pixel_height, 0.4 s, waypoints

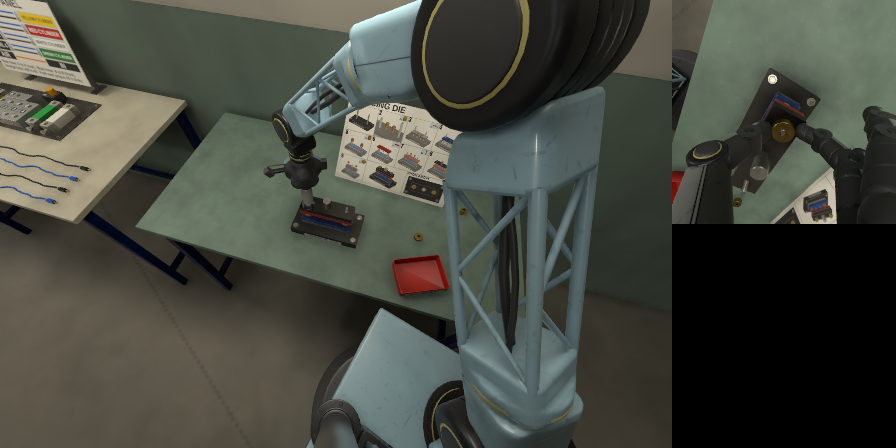R -89 678 500, 0 100 0, -18 0 98, 29, tips 0 -28 176, 30 103 173, 0 24 178, -30 104 173. Camera 821, 0 86 51, 100 0 0

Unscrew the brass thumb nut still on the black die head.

R306196143500590500507t500497500i500513492m500504500r500512492
